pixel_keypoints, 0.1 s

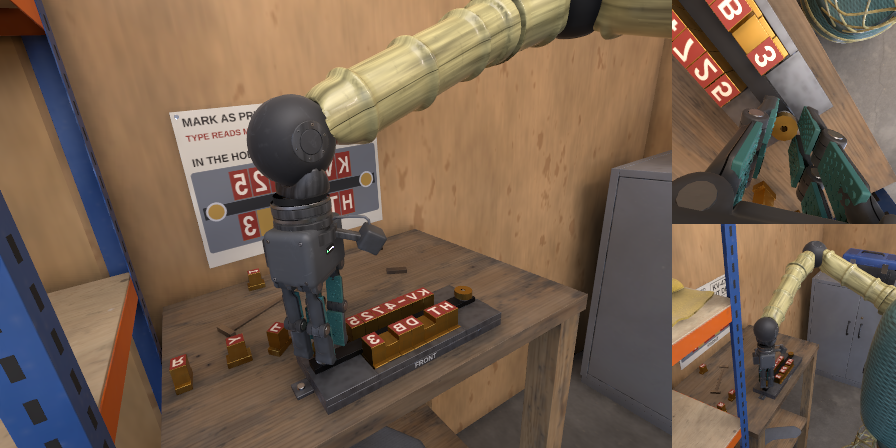R -19 136 397, 11 94 31, -42 33 -84, 22. Base. Camera 316, -11 -94 -32

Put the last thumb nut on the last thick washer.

R471529505486658484483674526 B500500500
